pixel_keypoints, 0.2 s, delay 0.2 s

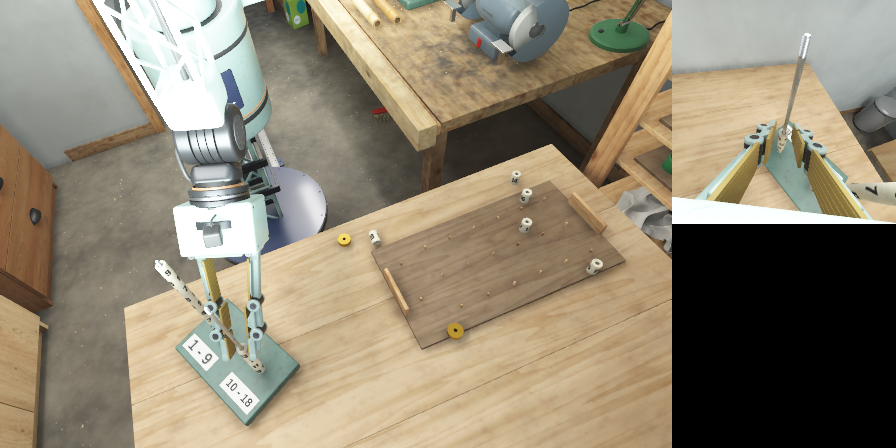R -157 197 689, 8 97 22, -99 6 10, 31. Camera 805, -12 -57 -81

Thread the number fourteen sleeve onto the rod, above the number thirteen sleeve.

R396564509
